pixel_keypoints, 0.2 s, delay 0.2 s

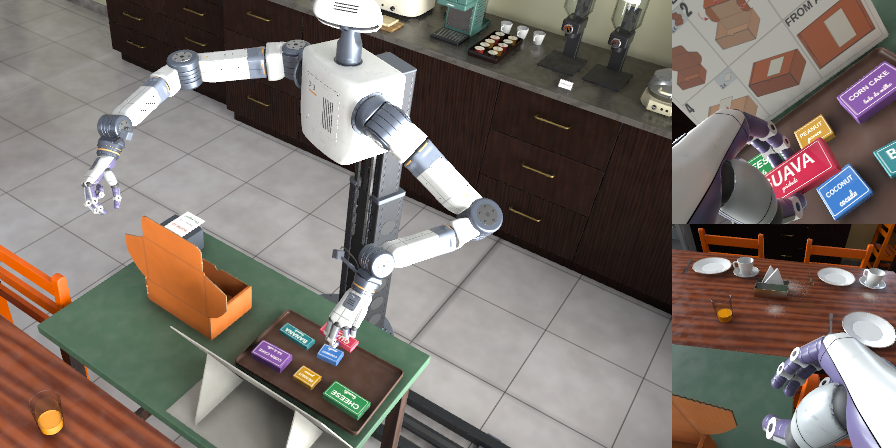R -613 -45 1905, 30 93 23, -73 38 -57, 26, tips 15 26 125, 24 67 125, 6 67 125, -10 40 66, -21 39 60. L 8 283 1798, -10 77 63, 58 -47 66, 31, tips 15 -24 124, 24 -70 125, 7 -70 125, -10 -41 57, -22 -41 52. Base. Camera 1445, 7 -78 -62

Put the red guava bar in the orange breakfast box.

R257411500282468501265479499t500500500i500500500m500500500r500500500l500500500 L472584514474629510465640516t501487497i499507498m500507498r499498499l500500499 B500500500
